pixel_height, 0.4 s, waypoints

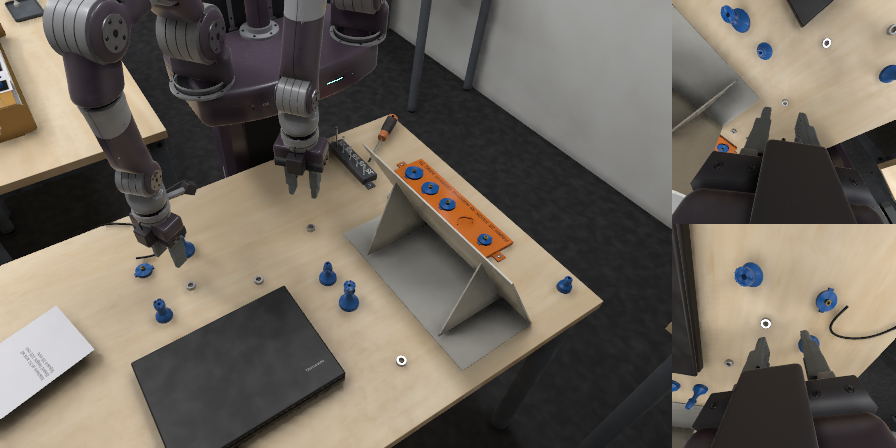R -345 850 674, 1 100 1, -86 0 50, 46. L -61 733 754, 1 100 2, -97 1 25, 36. Base. Camera 942, 0 75 67, 100 0 0

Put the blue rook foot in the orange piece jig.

R134255058499492501500 L263247095499489501500
